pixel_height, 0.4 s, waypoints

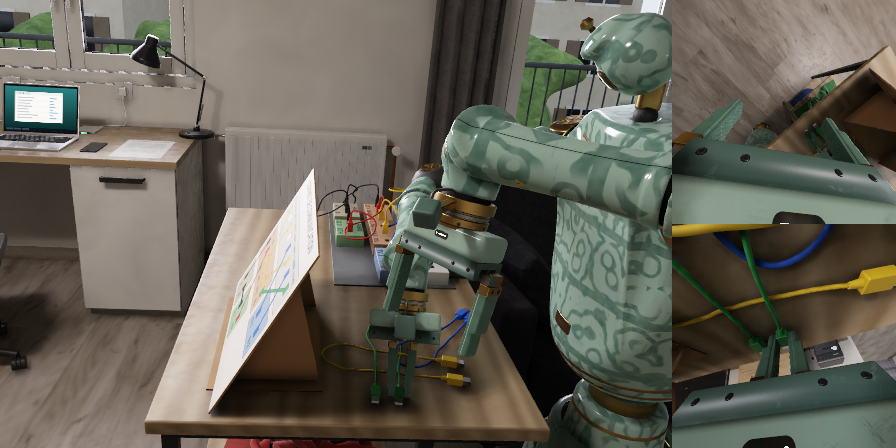R 132 565 764, -5 86 -50, 99 -1 -11, 14. L 128 345 595, -19 97 -16, -62 1 79, 110. Base. Camera 582, 2 36 93, 100 -6 0

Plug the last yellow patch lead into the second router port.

R408373044500476501486 L428321237 B500500500
